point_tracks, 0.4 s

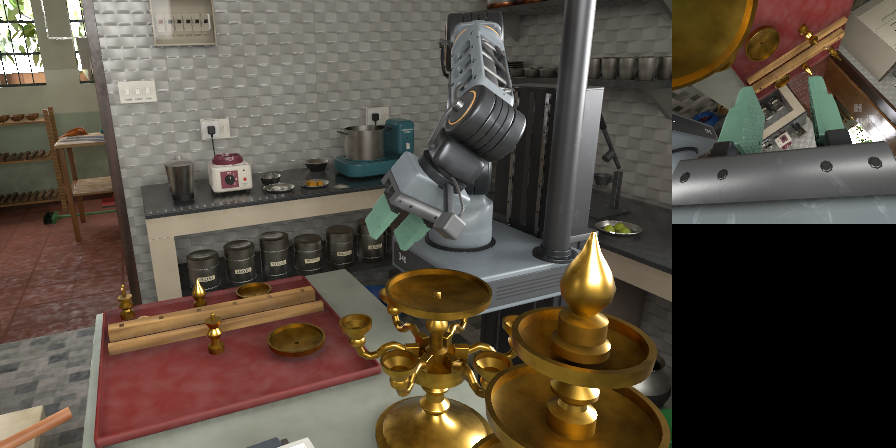R 75 8 716, -55 68 48, -81 -32 -48, 42. Base. Camera 528, -3 -95 -31
0: (446.5, 164.7, 0.659)
1: (406.2, 236.0, 0.731)
2: (371.8, 221.8, 0.701)
base: (0.000, 0.000, 0.000)

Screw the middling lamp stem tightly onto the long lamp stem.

0: (349.1, 158.2, 0.727)
1: (332.0, 226.1, 0.803)
2: (303.0, 229.8, 0.758)
